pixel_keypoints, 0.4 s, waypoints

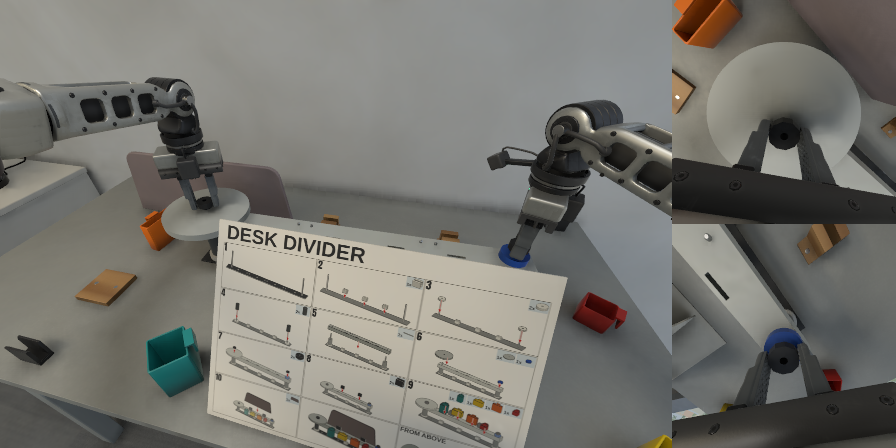R 324 37 504, 1 79 61, 58 -50 64, 33. L -281 -48 613, 0 79 61, 96 -18 23, 33. Base. Head 14 38. Camera 1250, 0 -79 -62

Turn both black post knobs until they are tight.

R712440501669530534694528470 L352384503376469476362459529 B500500500
